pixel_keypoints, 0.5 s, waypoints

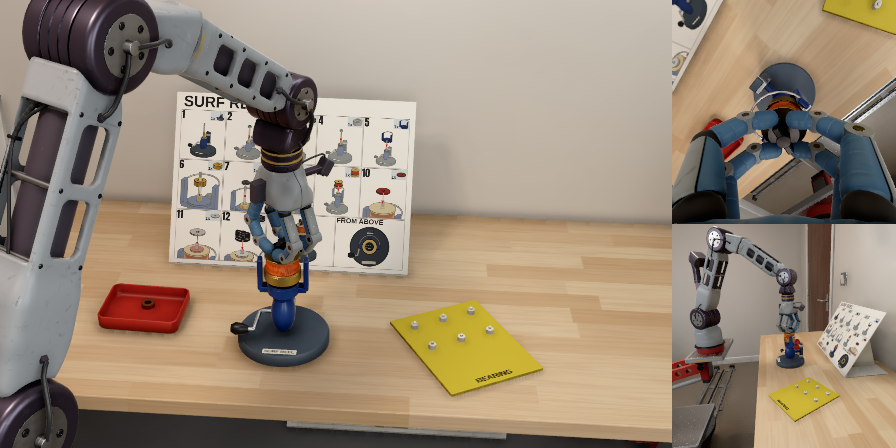R -80 43 1511, -2 86 50, 64 40 -66, 7, tips 19 -13 130, 18 10 130, -18 12 130, -18 -10 130. Camera 952, 1 -87 -50

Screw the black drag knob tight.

R445435500436530505455551495t499490501i500513501m500510500r500488501
